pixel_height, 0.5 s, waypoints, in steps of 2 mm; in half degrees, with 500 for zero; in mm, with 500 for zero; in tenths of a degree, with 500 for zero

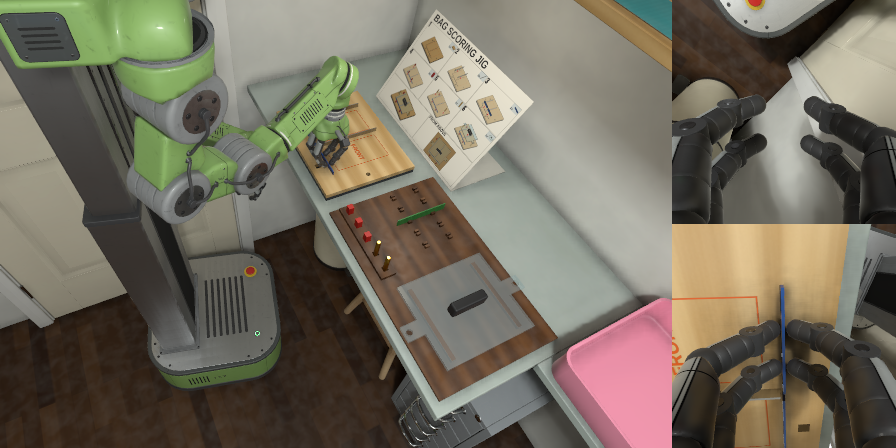R 46 894 856, -5 100 -2, -89 -5 -45, 5, tips 19 -10 147, 18 10 147, -18 10 146, -18 -10 146. L -199 1217 991, -5 99 13, -93 -9 36, 29, tips 18 23 147, 18 -22 147, -18 -22 147, -18 23 147. Base. Camera 1817, 7 81 58, 100 -8 0

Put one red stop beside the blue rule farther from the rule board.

R328150480505512498515t500492500i500508499m500509500r500491500 L247190300t500499499i500500500m500500500r500500500 B500501500
